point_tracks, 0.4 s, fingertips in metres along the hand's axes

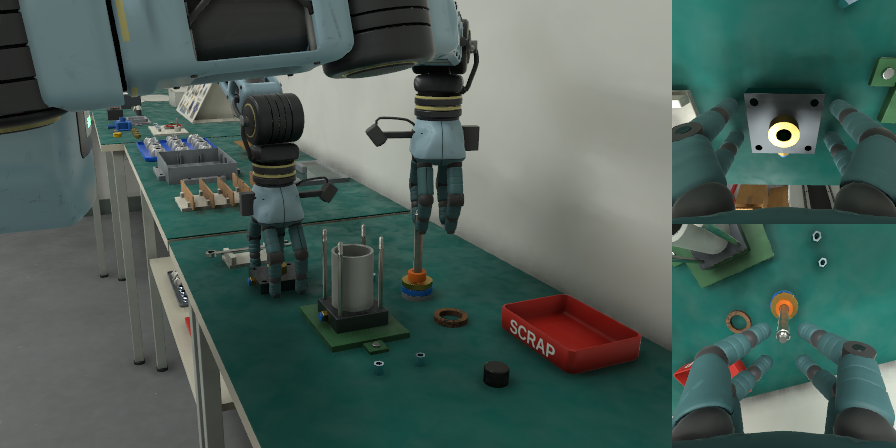R 130 -7 870, 1 96 29, -2 -28 96, 24, tips 19 -20 131, 19 20 131, -19 20 131, -19 -20 131. L -84 70 938, 0 96 29, 37 27 -89, 85, tips 18 51 131, 19 -51 131, -19 -51 131, -19 50 131. Base. Camera 359, -1 -96 -29
0: (436.3, 127.3, 0.836)
1: (435.7, 222.1, 0.849)
2: (430.3, 213.0, 0.891)
3 thumb: (0.019, -0.020, 0.131)
4 index: (0.019, 0.020, 0.131)
5 middle: (-0.019, 0.020, 0.131)
6 ring: (-0.019, -0.020, 0.131)
10: (273.9, 190.8, 0.903)
11: (287.6, 285.1, 0.891)
12: (266.2, 260.3, 0.985)
13 thumb: (0.018, 0.051, 0.131)
14 index: (0.019, -0.051, 0.131)
15 middle: (-0.019, -0.051, 0.131)
16 ring: (-0.019, 0.050, 0.131)
base: (0.000, 0.000, 0.000)

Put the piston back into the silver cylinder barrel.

0: (436.5, 127.4, 0.836)
1: (435.1, 221.0, 0.854)
2: (431.0, 214.2, 0.886)
3 thumb: (0.019, -0.015, 0.131)
4 index: (0.019, 0.015, 0.131)
5 middle: (-0.019, 0.015, 0.131)
6 ring: (-0.019, -0.015, 0.131)
10: (274.0, 190.8, 0.903)
11: (285.2, 282.0, 0.901)
12: (268.4, 262.8, 0.974)
13 thumb: (0.018, 0.040, 0.131)
14 index: (0.019, -0.039, 0.131)
15 middle: (-0.019, -0.040, 0.131)
16 ring: (-0.019, 0.038, 0.131)
